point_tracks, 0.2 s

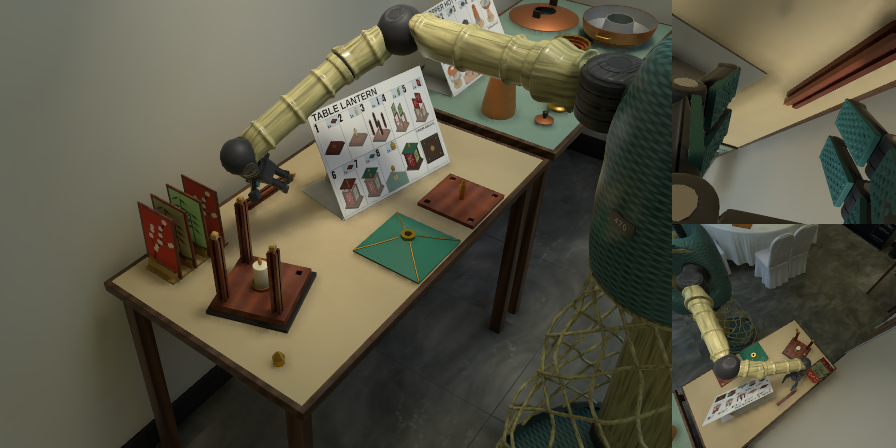R -169 -116 1906, 26 18 95, -93 -22 29, 70. Base. Camera 1222, -1 -78 -63
0: (254.7, 167.5, 1.792)
1: (286.7, 182.4, 1.893)
2: (255.8, 175.4, 1.919)
base: (0.000, 0.000, 0.000)

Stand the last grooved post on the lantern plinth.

0: (239.6, 162.9, 1.839)
1: (275.4, 182.1, 1.925)
2: (249.7, 171.1, 1.966)
